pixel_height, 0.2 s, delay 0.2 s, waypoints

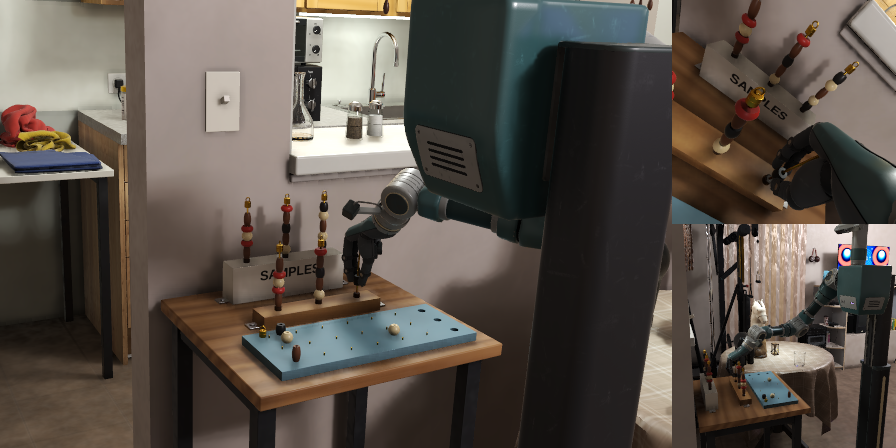R 67 507 1475, -3 100 4, -51 -5 86, 9, tips 15 34 125, 24 58 126, 6 59 125, -10 41 59, -22 40 54. Base. Camera 574, 1 26 96, 100 -5 0

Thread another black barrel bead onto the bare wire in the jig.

R357276066500500500502t500499500i500501501m500501500r500500500l500500500 B500500500
